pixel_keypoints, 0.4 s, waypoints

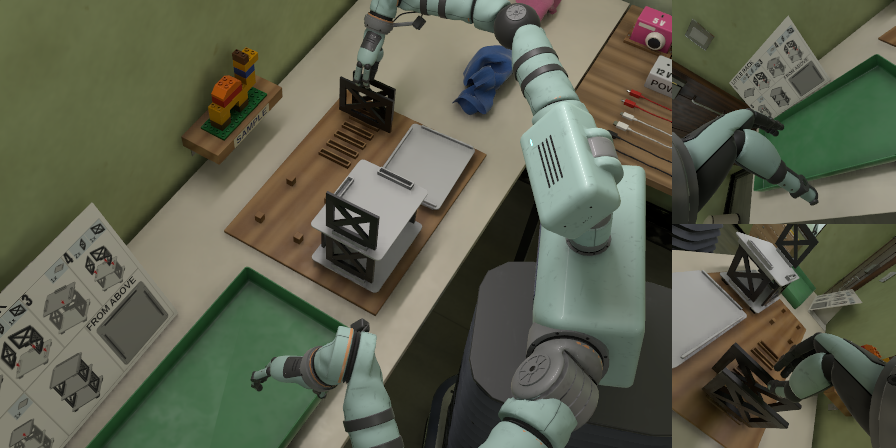R 73 -321 1855, -1 58 82, -54 69 -49, 14, tips 13 26 104, 18 53 106, 4 53 106. L -72 260 1325, -1 58 82, 98 18 -12, 81, tips 13 10 103, 18 -89 104, 3 -90 105. Base. Camera 1478, 1 -58 -82

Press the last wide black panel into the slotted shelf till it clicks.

R534226501534281500527292502t500500500i500500500m500499500 L451692500 B500501501
